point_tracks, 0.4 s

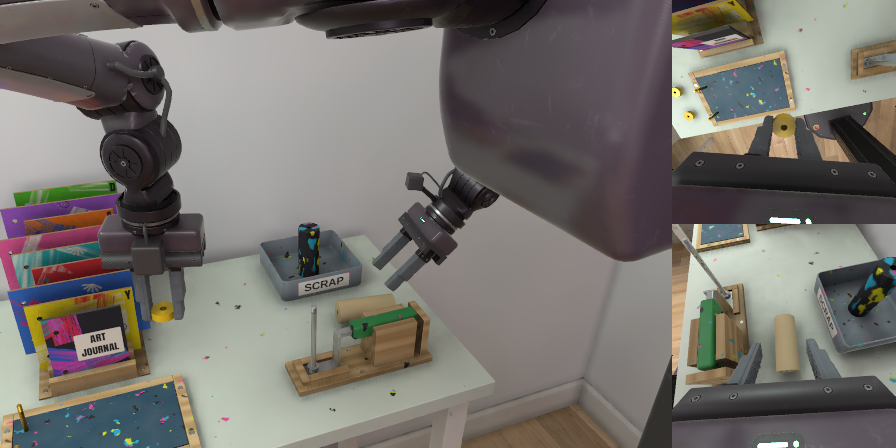R 87 82 1036, -69 70 18, -26 -47 84, 56. L -213 104 749, -3 88 48, 100 -2 9, 27. Base. Camera 1458, 3 -88 -48
0: (436.5, 221.3, 1.014)
1: (393.5, 283.4, 1.003)
2: (378.7, 259.3, 1.068)
10: (150.6, 221.5, 0.691)
11: (181.5, 306.5, 0.751)
12: (142.6, 307.8, 0.747)
base: (0.000, 0.000, 0.000)

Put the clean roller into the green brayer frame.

0: (435.2, 228.2, 1.021)
1: (392.5, 289.9, 1.010)
2: (377.9, 265.6, 1.075)
10: (150.5, 221.5, 0.691)
11: (170.4, 306.8, 0.750)
12: (153.8, 307.4, 0.748)
